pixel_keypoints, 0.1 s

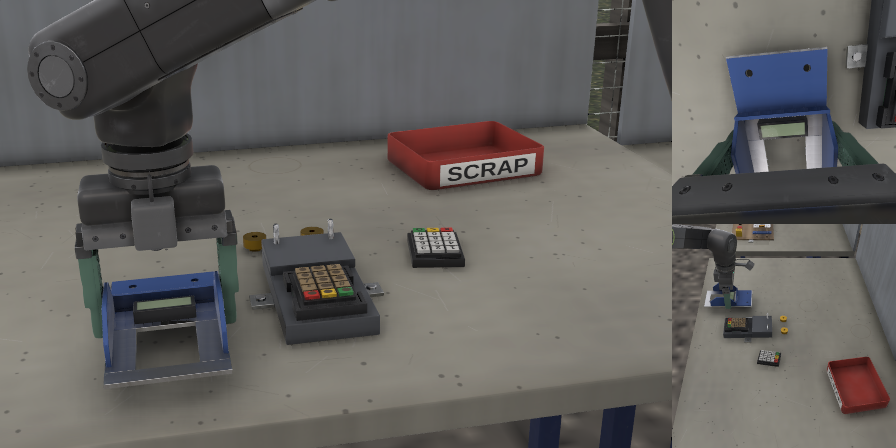R -144 75 749, 2 93 38, 98 -9 18, 96. Base. Camera 390, -1 -93 -38

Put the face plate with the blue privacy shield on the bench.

R320470513270676514394656511 B500500500
